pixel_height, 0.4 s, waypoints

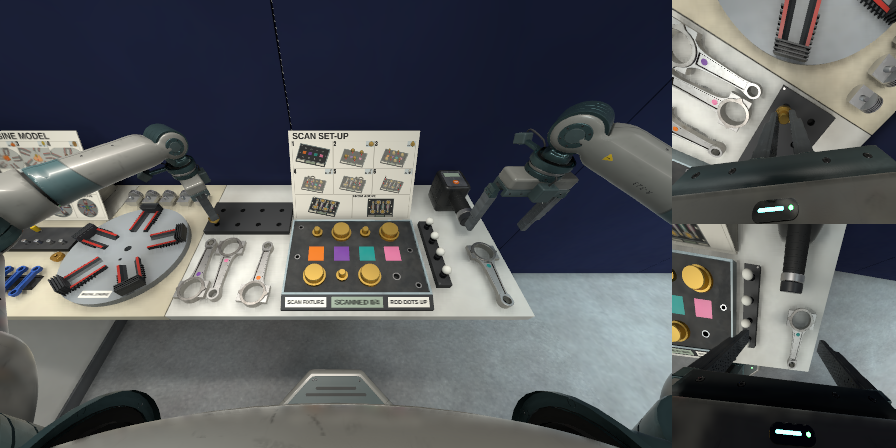R 417 447 372, 0 100 0, 100 0 0, 128. L -409 547 499, 0 100 0, -64 0 77, 20. Base. Head 0 50. Camera 602, 0 77 64, 100 0 0

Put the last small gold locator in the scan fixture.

R496224154500500500500 L252219086500500500480 B500500500 E499500
